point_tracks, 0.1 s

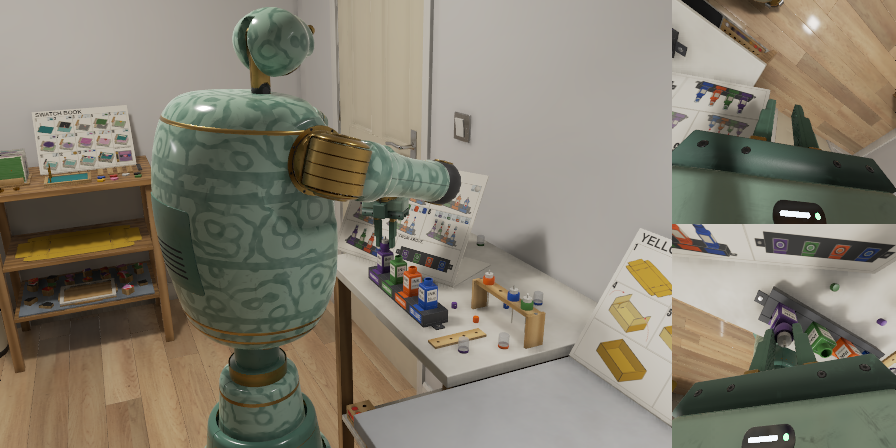R 128 47 1608, 3 95 31, 90 11 -42, 25. L -61 -88 1805, 3 95 32, -70 -21 69, 24. Base. Camera 691, -3 -94 -33
0: (384.3, 196.6, 1.571)
1: (376.6, 240.2, 1.618)
2: (392.8, 242.3, 1.599)
10: (312.2, 152.2, 1.767)
11: (309.0, 191.6, 1.820)
12: (319.2, 194.2, 1.790)
base: (0.000, 0.000, 0.000)

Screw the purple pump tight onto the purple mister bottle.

0: (384.1, 196.8, 1.571)
1: (380.9, 241.0, 1.613)
2: (388.0, 242.0, 1.604)
10: (312.2, 152.3, 1.767)
11: (309.0, 191.6, 1.820)
12: (319.2, 194.2, 1.790)
